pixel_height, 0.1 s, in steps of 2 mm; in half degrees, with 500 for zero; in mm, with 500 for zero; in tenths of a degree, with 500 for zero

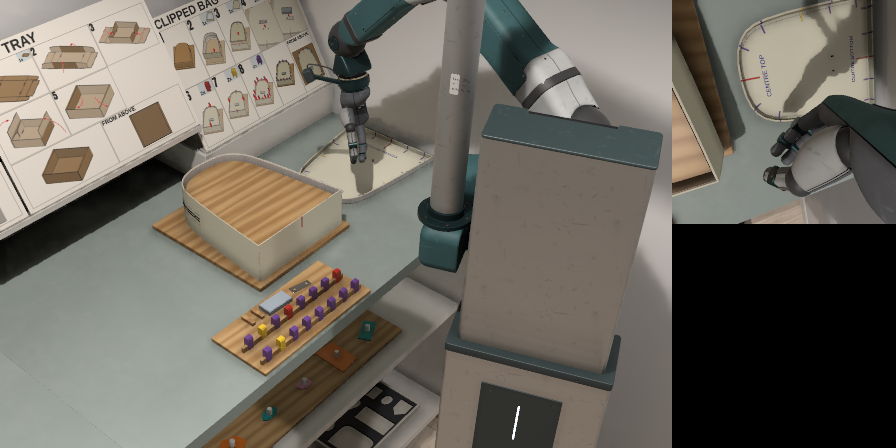R 48 1043 1610, 6 67 -74, 18 73 67, 13, tips 15 32 124, 21 60 125, 4 61 125. Base. Camera 1979, 0 60 80, 100 -1 0

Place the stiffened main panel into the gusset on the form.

R361153464505542492499t500500500i500500500m501500500
